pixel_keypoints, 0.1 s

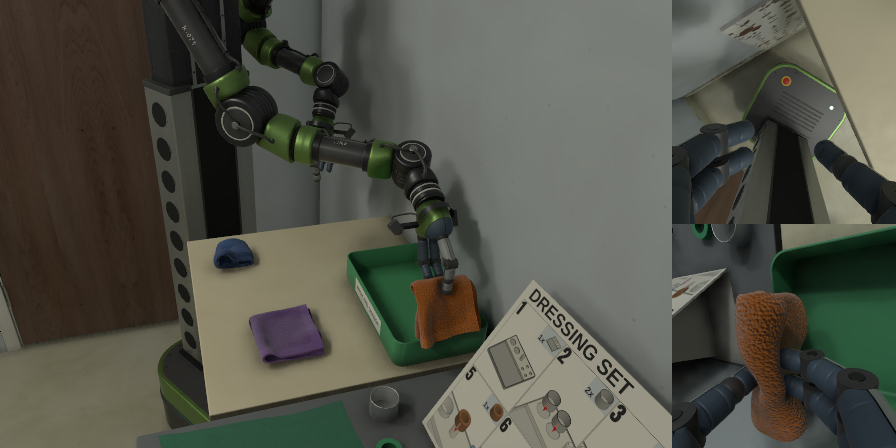R 190 110 1024, 11 99 4, -27 -1 96, 11, tips 0 -25 146, 12 3 146, -12 4 147. L -39 -141 1486, -3 86 51, -29 48 -83, 46, tips 0 32 146, 12 -31 146, -12 -31 147. Base. Camera 1564, 2 -86 -50

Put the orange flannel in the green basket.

R584506547595599546591598535t500510497i500494497m500494497 L485356500480428498488411502t500500500i500500500m500500500 B500500500
